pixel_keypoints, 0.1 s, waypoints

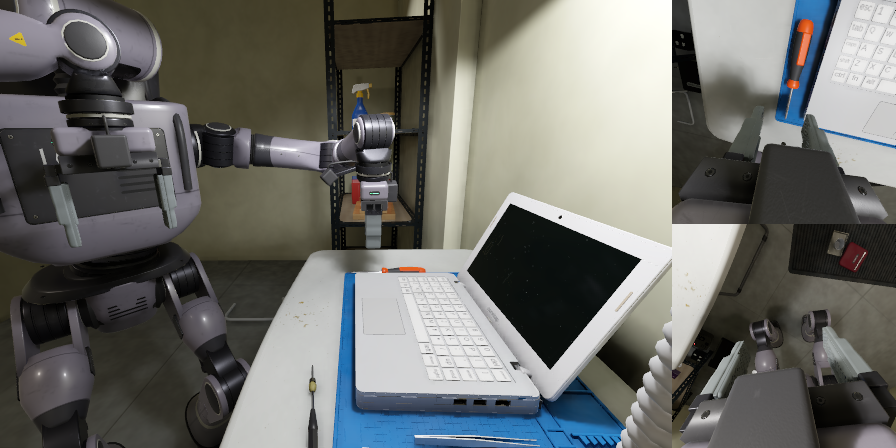R -276 3 396, 3 96 28, -75 20 -63, 94. L 76 24 631, 4 92 39, -6 40 -92, 50. Camera 298, -3 -96 -28

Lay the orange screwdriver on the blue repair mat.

done
